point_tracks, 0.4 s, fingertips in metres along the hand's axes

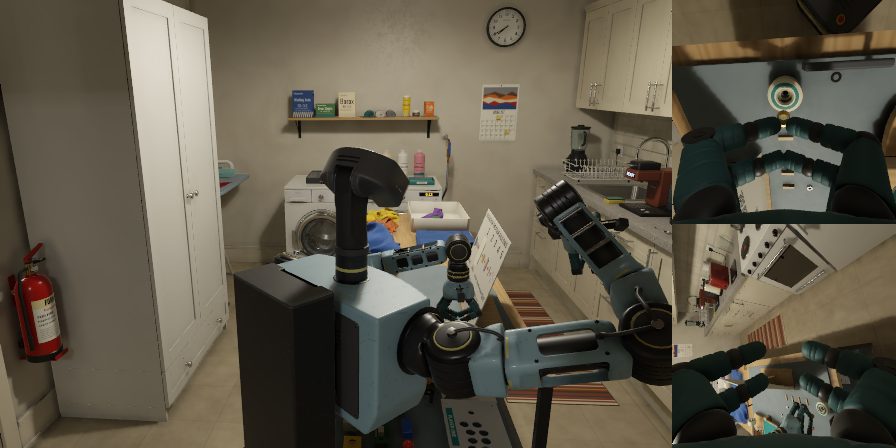R 550 61 1065, 62 45 64, -20 88 -42, 30, tips 19 -23 109, 19 23 109, -19 23 109, -19 -23 109. L 342 277 1393, 6 96 26, -99 2 16, 3, tips 19 9 109, 19 -10 109, -19 -6 107, -19 5 107. Base. Camera 738, -1 -96 -26
0: (574.8, 226.7, 0.988)
1: (592.0, 241.2, 1.076)
2: (592.4, 262.4, 1.055)
3 thumb: (0.019, -0.023, 0.109)
4 index: (0.019, 0.023, 0.109)
5 middle: (-0.019, 0.023, 0.109)
6 ring: (-0.019, -0.023, 0.109)
10: (457.3, 282.1, 1.362)
11: (453.0, 322.1, 1.395)
12: (461.5, 322.2, 1.391)
13 thumb: (0.019, 0.009, 0.109)
14 index: (0.019, -0.010, 0.109)
15 middle: (-0.019, -0.006, 0.107)
16 ring: (-0.019, 0.005, 0.107)
base: (0.000, 0.000, 0.000)

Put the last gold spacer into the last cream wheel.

0: (574.8, 226.7, 0.988)
1: (591.9, 241.1, 1.076)
2: (592.3, 262.4, 1.055)
3 thumb: (0.019, -0.023, 0.108)
5 middle: (-0.019, 0.023, 0.110)
10: (461.5, 288.7, 1.359)
11: (455.5, 328.2, 1.393)
12: (462.9, 328.9, 1.389)
13 thumb: (0.019, 0.004, 0.106)
14 index: (0.019, 0.000, 0.101)
15 middle: (-0.019, -0.001, 0.104)
16 ring: (-0.019, 0.001, 0.104)
